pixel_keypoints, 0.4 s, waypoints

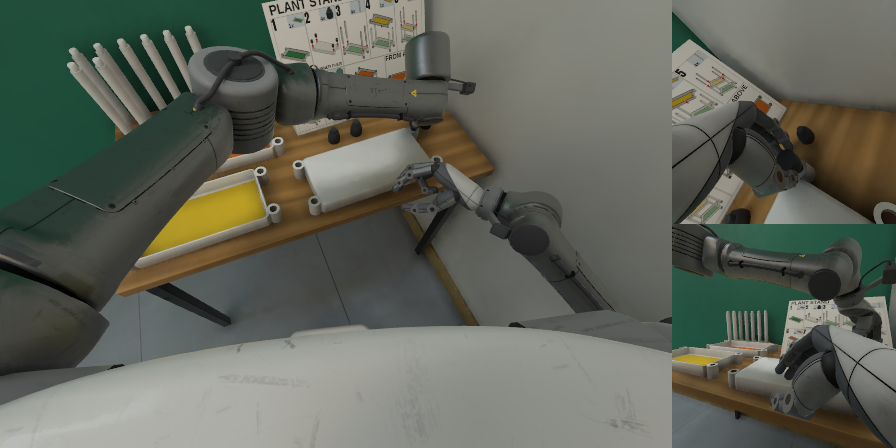R 144 -57 602, -76 27 60, -34 -94 -1, 27, tips 15 29 134, 25 72 135, 7 73 135, -11 43 71. L 209 -276 726, 3 48 88, -25 85 -46, 26, tips 15 -27 134, 26 -69 135, 6 -71 135, -11 -46 60. Base. Head -6 61. Camera 589, 0 -48 -88

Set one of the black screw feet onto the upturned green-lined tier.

R624427500t500501500i500500500m500500500r500500499 L591276511578348514581336504t498483495i498509497m500508497r500501500
